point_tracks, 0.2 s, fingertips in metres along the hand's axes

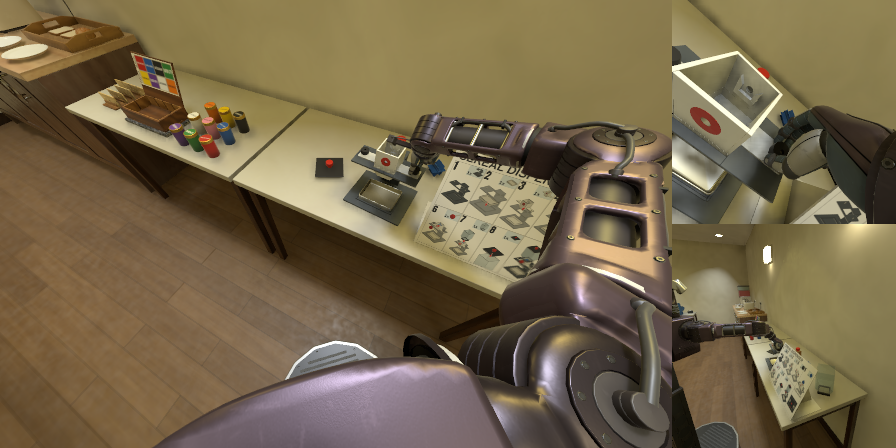R 236 -164 668, 0 56 83, 52 -71 48, 17, tips 20 24 104, 21 53 105, 5 55 105, -9 36 47, -18 35 43. Base. Camera 640, 0 -56 -83
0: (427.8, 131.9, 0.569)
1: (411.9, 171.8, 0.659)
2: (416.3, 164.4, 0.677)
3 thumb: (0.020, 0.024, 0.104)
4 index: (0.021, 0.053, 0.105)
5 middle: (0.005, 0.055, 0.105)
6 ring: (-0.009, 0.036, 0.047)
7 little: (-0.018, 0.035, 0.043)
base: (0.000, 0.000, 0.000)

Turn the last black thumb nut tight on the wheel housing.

0: (428.0, 131.9, 0.570)
1: (412.9, 169.9, 0.665)
2: (415.4, 166.0, 0.674)
3 thumb: (0.023, 0.047, 0.095)
4 index: (0.017, 0.039, 0.100)
5 middle: (0.005, 0.044, 0.100)
